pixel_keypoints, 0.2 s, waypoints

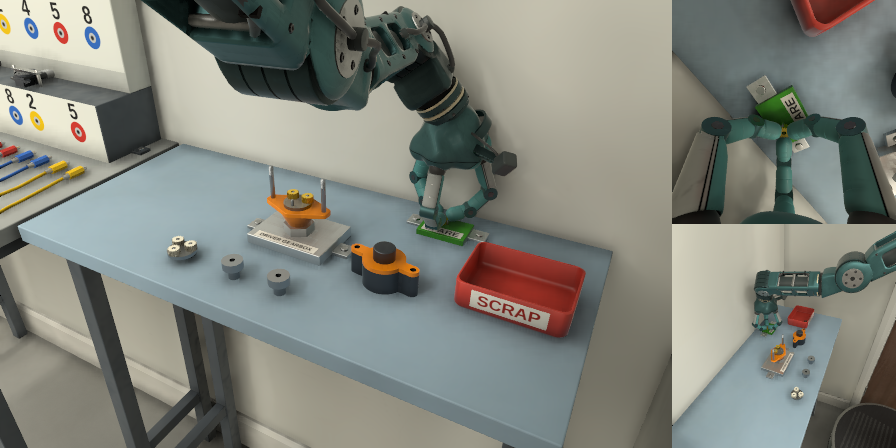R 142 -4 743, 1 85 52, -100 1 -1, 8, tips 0 -13 136, 11 7 136, -10 6 136. Base. Camera 393, -1 -85 -52

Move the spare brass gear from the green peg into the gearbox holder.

R613367499612491499597492499t500502498i496498497m504497497 B500500500
